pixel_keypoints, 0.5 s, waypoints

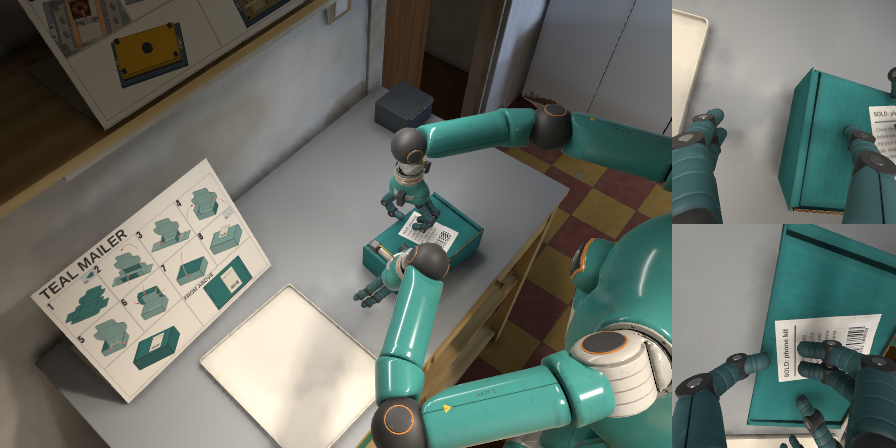R 167 -4 1363, 10 64 76, 85 35 -40, 26, tips 0 -22 130, 12 21 130, -12 21 130. L 100 109 1291, -27 17 95, 62 -72 31, 126, tips 0 76 145, 12 -73 147, -12 -73 147. Base. Camera 2008, -1 -60 -80

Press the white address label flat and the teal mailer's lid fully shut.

R572445503561493504582504503t500500499i500500501m500500501 L567566504565541504527612504t500497502i500500500m500500500 B500500500
